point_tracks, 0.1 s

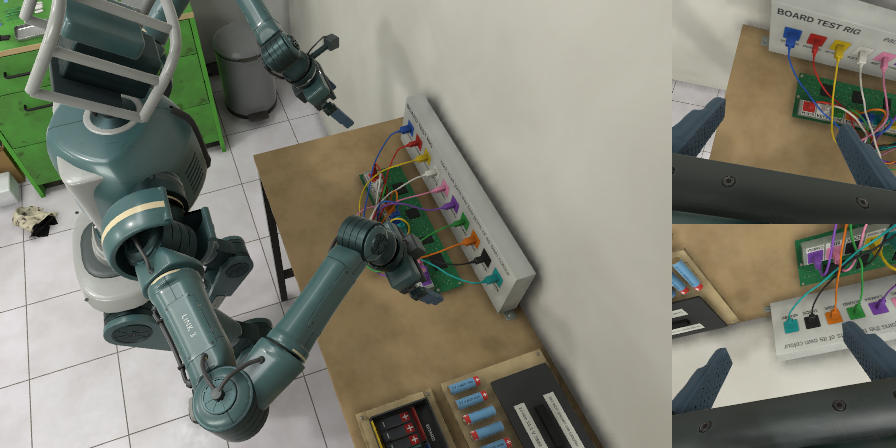R 154 84 1017, 55 30 78, -33 -78 53, 110. L 5 -268 1257, 54 31 78, 32 78 -53, 110. Base. Camera 1112, 0 -57 -82
0: (388.9, 252.5, 0.924)
1: (436.0, 300.4, 0.982)
2: (406.3, 241.0, 1.052)
10: (306.2, 75.1, 1.163)
11: (347.2, 123.0, 1.222)
12: (328.2, 84.0, 1.291)
base: (0.000, 0.000, 0.000)

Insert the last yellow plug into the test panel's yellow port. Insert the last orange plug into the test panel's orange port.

done
